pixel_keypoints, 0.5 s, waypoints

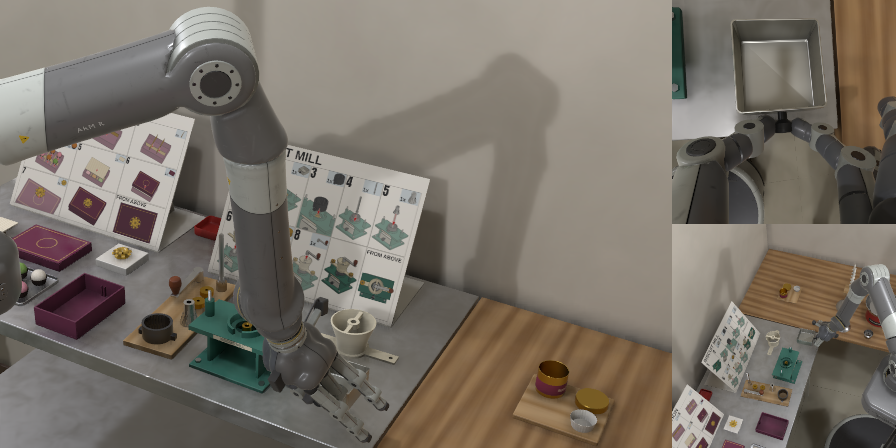R -29 285 1593, 24 65 72, 84 23 -49, 13, tips 0 -20 175, 30 102 173, 0 16 177, -30 102 173. Base. Camera 1084, 6 -88 -47

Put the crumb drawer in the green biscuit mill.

R402649487422707487431712491t500520491i500496502m500469484r500496502 B500500500
